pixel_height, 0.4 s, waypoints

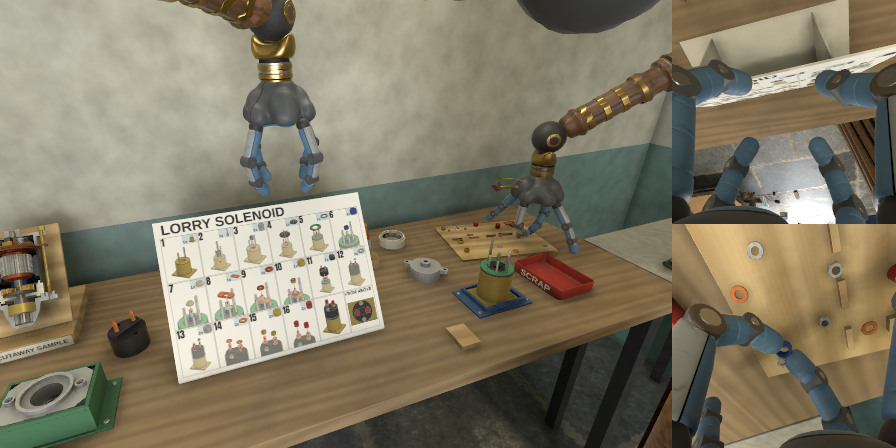R 549 525 998, 0 100 0, 82 0 57, 11, tips 0 -15 163, 132 0 169, 0 15 163, -126 0 172. L -106 240 713, 0 100 0, 62 0 78, 86, tips 0 52 179, 53 0 179, 0 -53 179, -53 0 179. Base. Camera 569, -1 43 90, 100 3 0

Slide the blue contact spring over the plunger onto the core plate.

R528231052500500500489t500502498i500500500m500496498r505500503 L284177328500500500499t500500500i500500500m500500500r500500500 B500500500
